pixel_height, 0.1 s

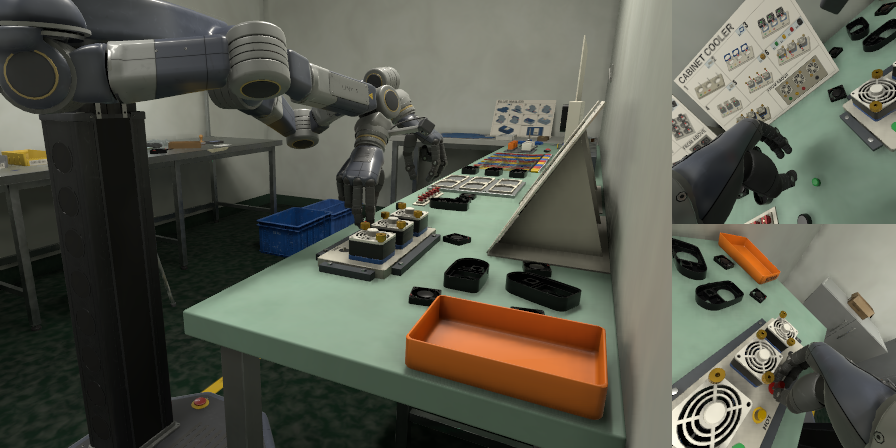R 60 220 844, 0 100 0, -34 0 -94, 6, tips 15 37 125, 24 58 125, 6 57 125, -10 42 58, -22 41 53. L 199 169 1069, 0 100 0, -88 0 47, 24, tips 15 -27 124, 23 -66 125, 6 -67 126, -10 -40 66, -22 -39 59. Base. Camera 267, 0 26 97, 100 0 0

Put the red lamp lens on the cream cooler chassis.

R366221045500500500494t501507498i499497499m500497499r500500500l500500500 L421174099500500500499t501499500i500500500m500500500r500500499l500500499 B500500500
